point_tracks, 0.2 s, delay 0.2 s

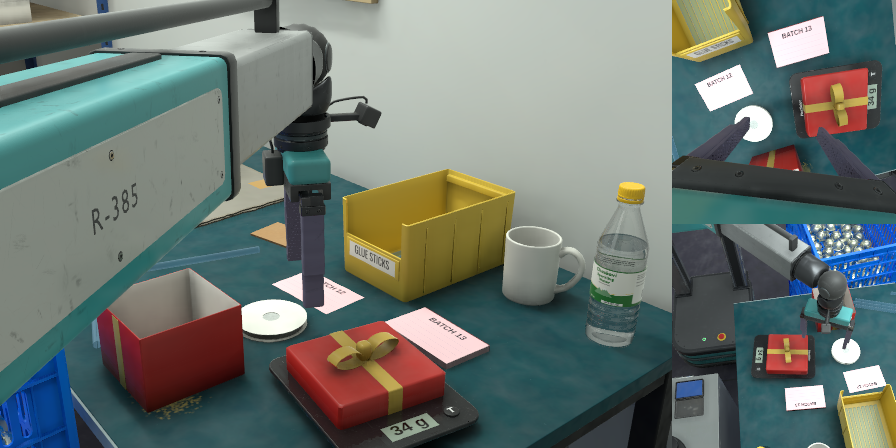R -40 61 950, 1 93 37, 20 36 -91, 124. Camera 527, 0 -93 -38
0: (300.9, 180.8, 0.905)
1: (294.5, 248.8, 1.015)
2: (313.0, 297.4, 0.884)

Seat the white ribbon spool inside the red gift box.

0: (269.7, 184.2, 0.968)
1: (280.4, 247.2, 1.079)
2: (263.9, 293.7, 0.946)
